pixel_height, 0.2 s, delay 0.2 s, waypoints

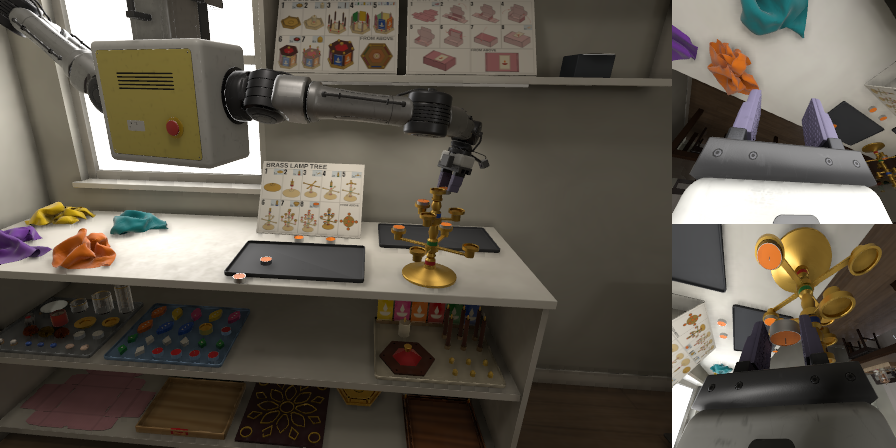R 355 295 1151, -23 97 -11, 43 1 -90, 37. L -737 188 1406, 0 100 0, 95 0 31, 52. Base. Camera 570, 0 35 94, 100 -1 0

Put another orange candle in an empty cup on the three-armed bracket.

R460198254499500500496 L132135382 B500500500
